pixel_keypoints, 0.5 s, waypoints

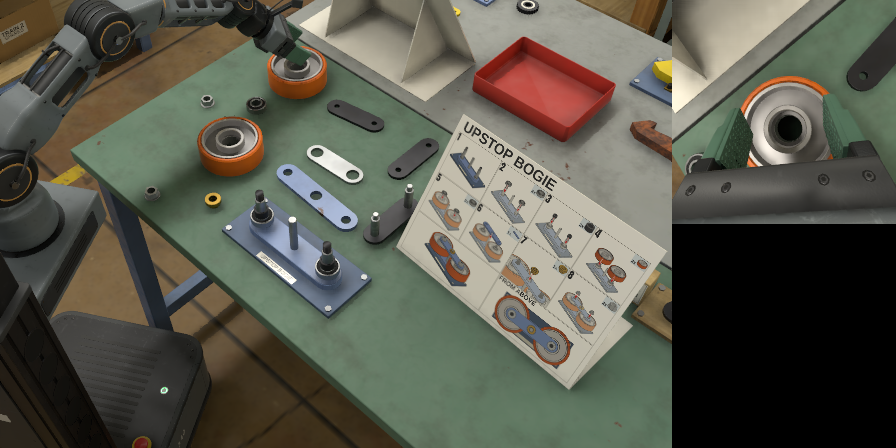R -87 -407 1783, 69 29 66, 27 75 -61, 71. Base. Camera 1229, 0 -63 -78

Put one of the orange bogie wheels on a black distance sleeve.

R424221521 B500500500
